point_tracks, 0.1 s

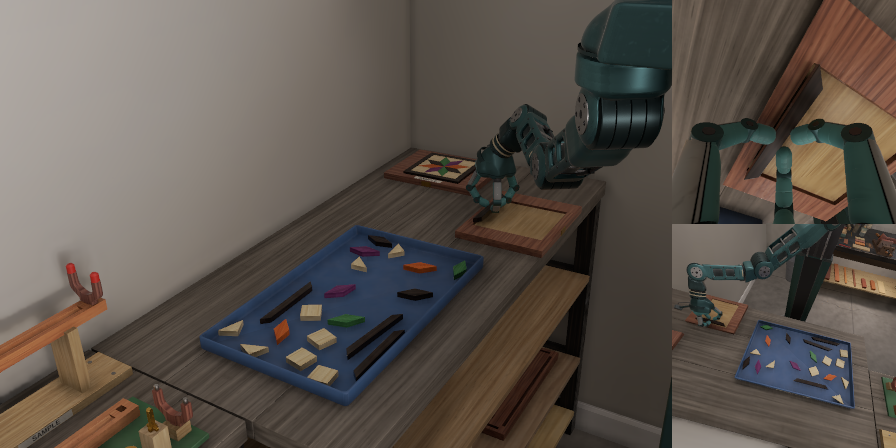R 383 -37 1801, 4 90 44, 82 22 -52, 19, tips 0 -19 136, 15 9 136, -15 8 137. Base. Camera 791, -5 -90 -43
0: (495.0, 161.8, 1.748)
1: (484.8, 206.1, 1.811)
2: (499.8, 209.4, 1.791)
3: (0.000, -0.019, 0.136)
4: (0.015, 0.009, 0.136)
5: (-0.015, 0.008, 0.137)
base: (0.000, 0.000, 0.000)

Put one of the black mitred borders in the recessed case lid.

0: (495.0, 162.3, 1.748)
1: (487.5, 207.3, 1.807)
2: (496.8, 209.4, 1.794)
3: (0.000, -0.017, 0.135)
4: (0.014, 0.007, 0.136)
5: (-0.014, 0.006, 0.136)
